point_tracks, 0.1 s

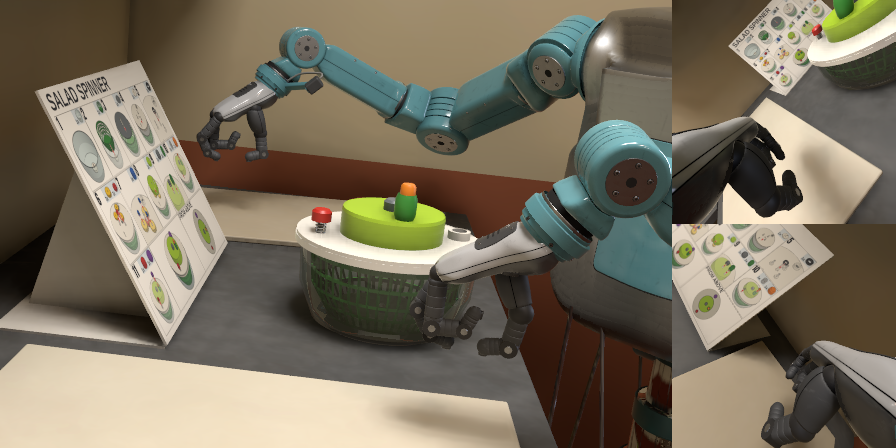R -170 -99 1529, -10 96 24, -94 -2 -33, 25, tips 17 19 106, 17 75 108, 6 44 74. L 117 121 857, -11 96 25, 97 16 -20, 10, tips 18 -29 107, 18 -65 108, 7 -44 74. Base. Camera 402, 11 -96 -25
0: (237.1, 89.1, 1.500)
1: (244.6, 162.9, 1.536)
2: (217.8, 161.7, 1.521)
3: (0.017, 0.019, 0.106)
4: (0.017, 0.075, 0.108)
5: (0.006, 0.044, 0.074)
10: (482.3, 229.4, 0.827)
11: (479.2, 358.2, 0.854)
12: (446.8, 352.1, 0.860)
13: (0.018, -0.029, 0.107)
14: (0.018, -0.065, 0.108)
15: (0.007, -0.044, 0.074)
base: (0.000, 0.000, 0.000)

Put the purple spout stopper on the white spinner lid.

0: (218.2, 84.4, 1.537)
1: (226.0, 156.9, 1.571)
2: (198.9, 154.8, 1.563)
3: (0.017, 0.019, 0.107)
4: (0.017, 0.074, 0.108)
10: (482.1, 229.5, 0.827)
11: (479.1, 358.3, 0.854)
12: (446.8, 352.2, 0.860)
13: (0.018, -0.030, 0.107)
base: (0.000, 0.000, 0.001)
